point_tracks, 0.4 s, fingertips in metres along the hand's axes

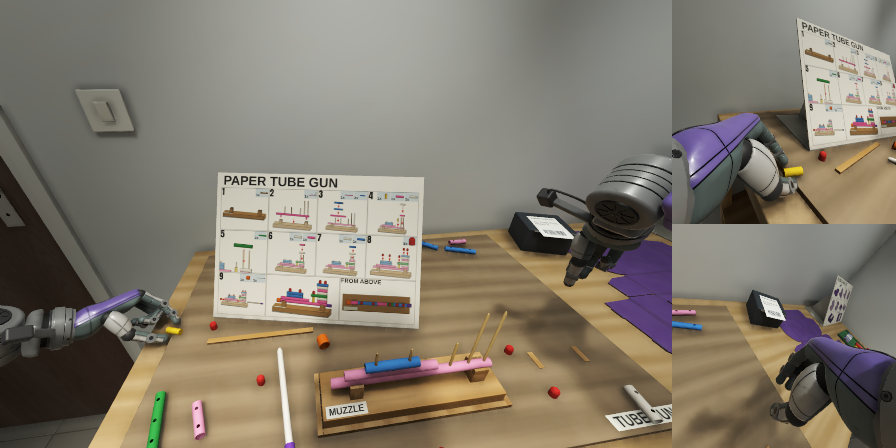R 438 92 482, 0 86 50, 80 -31 52, 26, tips 15 26 124, 24 68 125, 6 68 125, -10 40 66. L -331 203 515, 72 59 36, -17 66 -74, 11, tips 15 -28 124, 15 -65 126, 6 -44 74, -10 -40 66. Base. Head 7 30. Camera 457, 0 -86 -50
0: (607.5, 215.9, 0.422)
1: (569.4, 278.6, 0.470)
2: (577.5, 268.4, 0.494)
3 thumb: (0.015, 0.026, 0.124)
4 index: (0.024, 0.068, 0.125)
5 middle: (0.006, 0.068, 0.125)
6 ring: (-0.010, 0.040, 0.066)
10: (102.5, 296.7, 0.472)
11: (161.1, 334.3, 0.504)
12: (171.3, 319.2, 0.527)
13 thumb: (0.015, -0.028, 0.124)
14 index: (0.015, -0.065, 0.126)
15 middle: (0.006, -0.044, 0.074)
16 ring: (-0.010, -0.040, 0.066)
base: (0.000, 0.000, 0.000)
head: (0.130, 0.528)

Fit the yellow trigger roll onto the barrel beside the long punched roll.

0: (607.5, 215.9, 0.422)
1: (569.4, 278.7, 0.470)
2: (577.6, 268.3, 0.494)
3 thumb: (0.015, 0.026, 0.125)
4 index: (0.024, 0.068, 0.126)
5 middle: (0.006, 0.068, 0.126)
10: (103.2, 297.4, 0.473)
11: (162.0, 334.4, 0.505)
12: (171.5, 320.3, 0.527)
13 thumb: (0.015, -0.031, 0.124)
14 index: (0.015, -0.063, 0.126)
